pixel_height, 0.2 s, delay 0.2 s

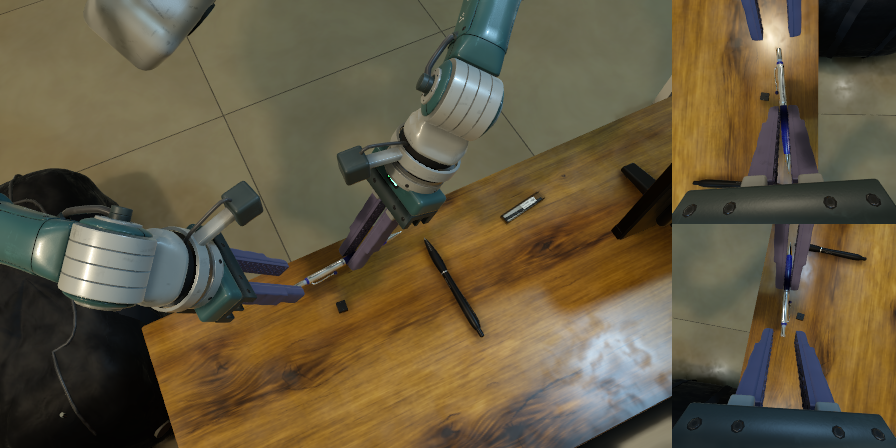R -80 577 222, 45 86 26, 51 0 -86, 25. L -4 608 266, -43 87 -26, -51 0 86, 9. Camera 671, -4 89 45, 100 4 0

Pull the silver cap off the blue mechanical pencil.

R291281080 L353252063500500500491
